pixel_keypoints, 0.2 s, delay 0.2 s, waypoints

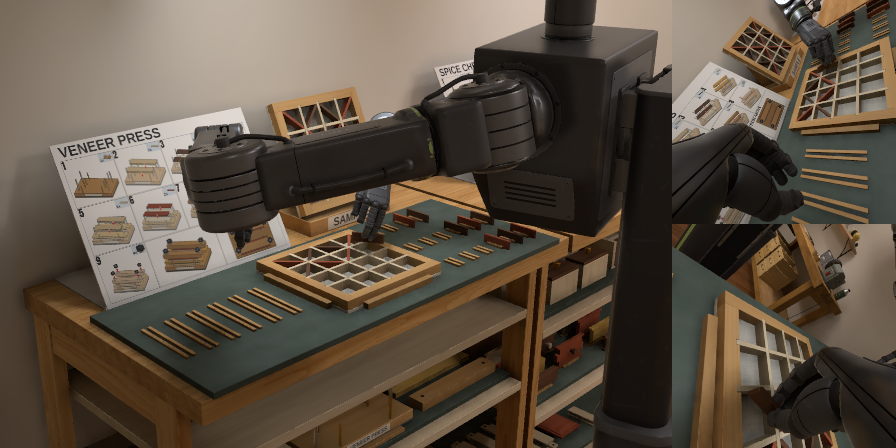R 63 18 1781, -28 92 29, 0 30 -95, 2, tips 12 31 105, 17 46 104, 4 46 104, -8 33 56, -18 33 51. L -150 23 1483, 0 94 35, -2 35 -94, 13, tips 13 -27 105, 20 -52 106, 5 -52 105, -8 -34 56, -18 -33 50. Base. Camera 705, 0 -94 -35

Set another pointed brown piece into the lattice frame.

R550432502532516501532519504t500508497i500497499m500497499r500500500l501499500 L403412500404526499406513502t500500500i500500500m500500500r500501500l500500500 B501501500
